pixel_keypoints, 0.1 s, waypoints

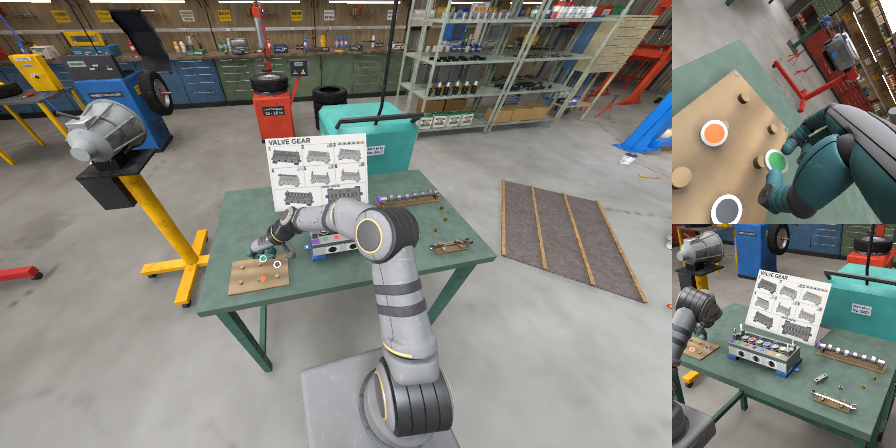R -243 114 745, -13 62 77, -99 -2 -16, 11, tips 14 22 91, 15 54 92, 6 37 55. Base. Camera 652, 0 -72 -70

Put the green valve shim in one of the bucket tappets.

R433480443441520446436518454t500504498i501493497m500500498 B500499500
